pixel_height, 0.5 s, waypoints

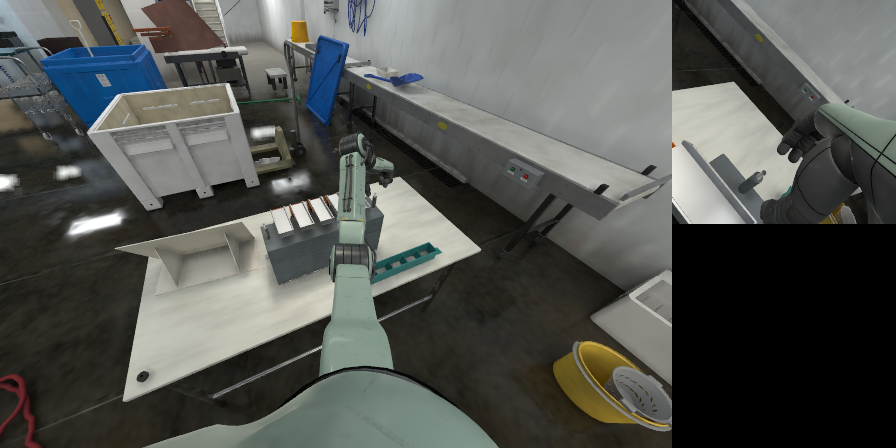R 157 531 733, 10 99 4, 77 -10 63, 62, tips 19 15 149, 30 97 150, 8 97 149, -14 48 80. Base. Head 21 45. Camera 881, 0 71 71, 100 0 0

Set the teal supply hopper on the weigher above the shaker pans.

R395213257496428502499t500500500i500500500m500500500r500500500 B500500500 E500500
